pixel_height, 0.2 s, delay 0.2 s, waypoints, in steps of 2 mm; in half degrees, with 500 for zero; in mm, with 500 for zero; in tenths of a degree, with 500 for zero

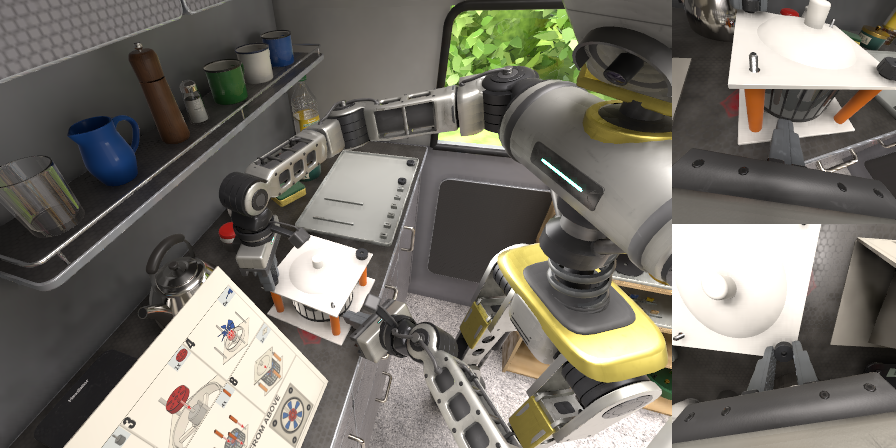R -169 522 439, 0 100 0, -10 0 -100, 24. L -17 611 401, -61 50 61, 71 1 70, 0. Base. Camera 1491, -5 66 75, 100 8 0

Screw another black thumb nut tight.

R270278484500605500476 L351321434498499496501 B500500500
